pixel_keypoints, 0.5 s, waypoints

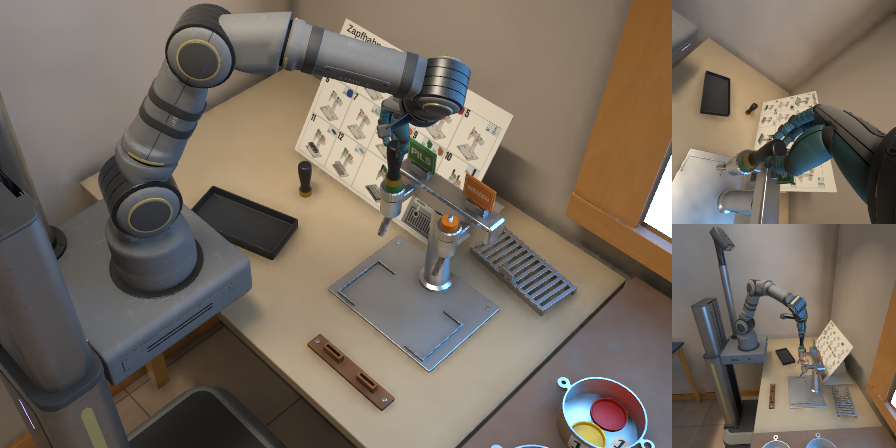R 91 -123 1278, -1 68 73, -33 -69 64, 23, tips 13 19 105, 21 54 106, 6 55 105. Base. Camera 1198, 1 -68 -73

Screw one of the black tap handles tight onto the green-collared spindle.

R562289500560389504555374495t503533488i497485494m499486493 B500500500
